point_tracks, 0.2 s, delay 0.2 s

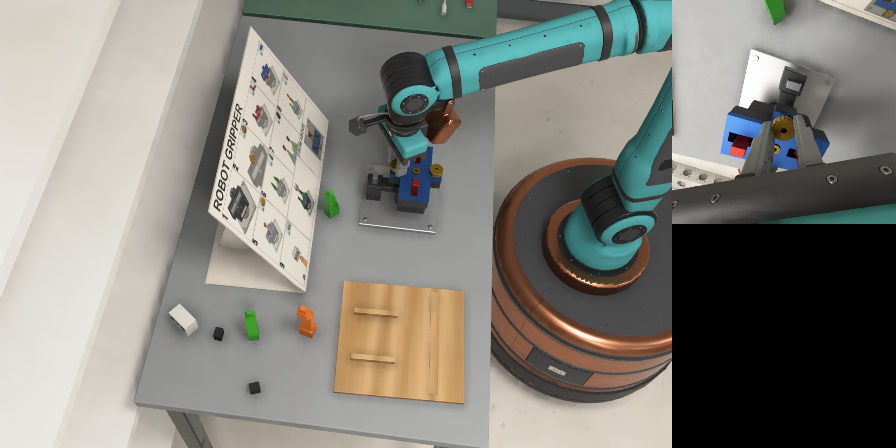R 118 -115 1411, -1 52 85, -41 -78 47, 23. Camera 2082, 2 -52 -85
0: (402.0, 122.9, 1.308)
1: (401.5, 171.2, 1.400)
2: (391.5, 154.6, 1.421)

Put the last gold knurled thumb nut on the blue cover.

0: (401.8, 123.2, 1.308)
1: (402.8, 173.7, 1.398)
2: (390.0, 152.5, 1.424)
